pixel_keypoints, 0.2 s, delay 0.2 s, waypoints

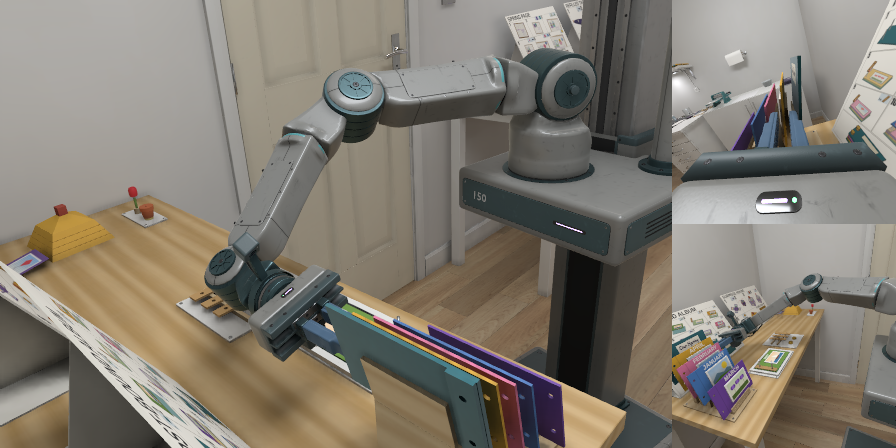R 22 125 598, 69 24 -69, -68 55 -49, 15. Base. Camera 515, -9 -91 -41

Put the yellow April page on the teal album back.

R455620492537662490515695490 B500500500
